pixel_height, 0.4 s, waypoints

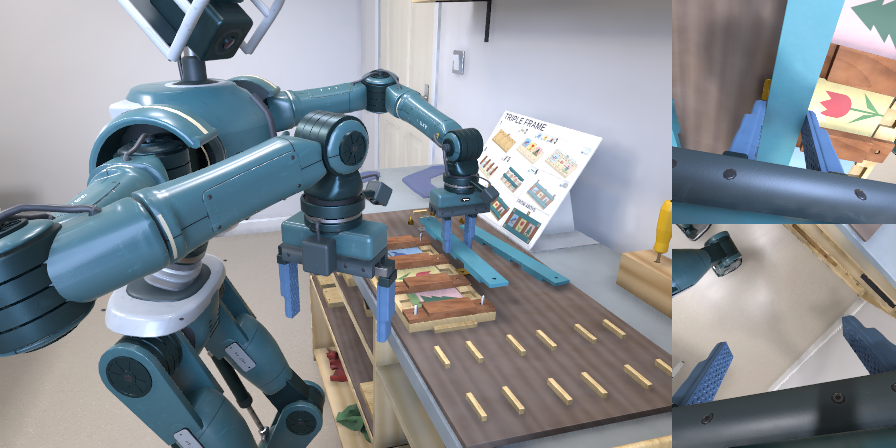R -8 321 518, 0 100 1, 89 0 -45, 110. L 240 427 957, 1 100 0, -98 1 -21, 36. Base. Camera 515, -1 36 93, 100 2 0

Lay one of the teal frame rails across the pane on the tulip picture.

R335316194500500501500 L447254068498500501492 B500500500
